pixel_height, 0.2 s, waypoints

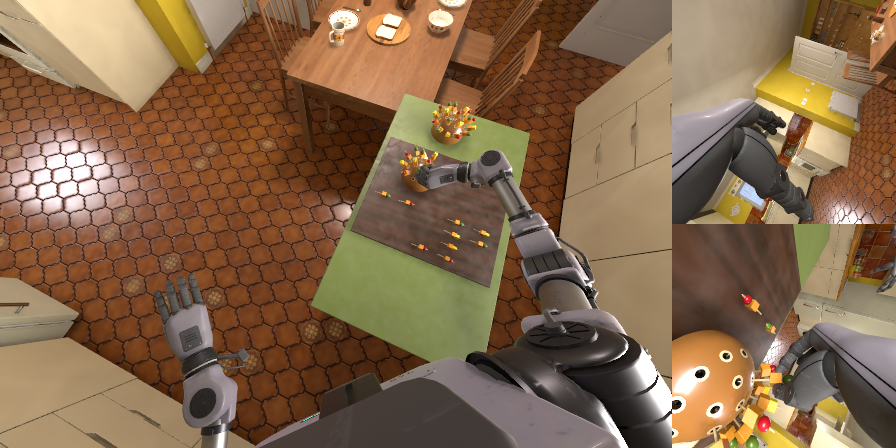R 311 719 445, -39 51 77, -80 23 -56, 1, tips 15 36 124, 22 60 125, 5 45 63, -12 43 56, -28 40 50. L -355 580 -4, -63 61 49, -1 62 -78, 96, tips 15 12 123, 26 -105 124, 5 -106 125, -16 -106 122, -40 -102 103. Base. Camera 840, 0 95 31, 100 0 0

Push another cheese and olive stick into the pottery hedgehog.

R420170118500500500499t504523490i498477489m500500500r500500500l500500500 L190299261m500500500 B500500500
